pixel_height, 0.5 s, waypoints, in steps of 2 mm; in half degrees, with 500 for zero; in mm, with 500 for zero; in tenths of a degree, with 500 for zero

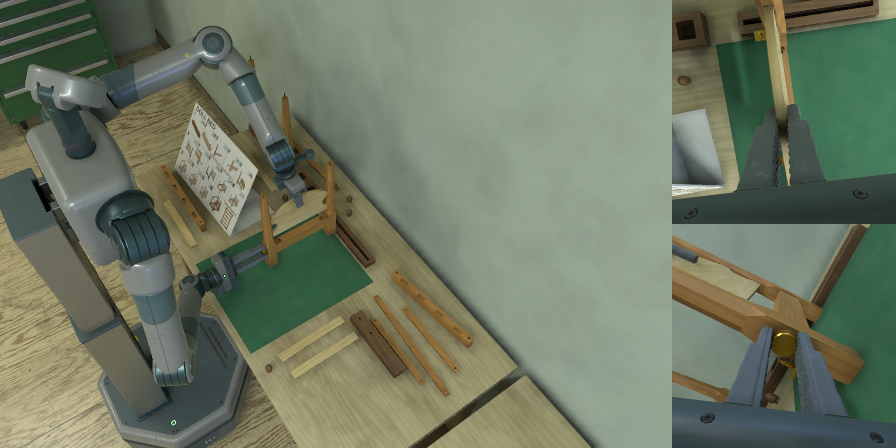R -221 1593 1073, 83 1 56, 17 95 -26, 25. L -98 1428 1158, 16 98 11, 57 0 -82, 9. Base. Camera 2448, 1 80 60, 100 -2 0

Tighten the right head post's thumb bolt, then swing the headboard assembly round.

R261251427393500427515 L297201510500500500492 B500500500
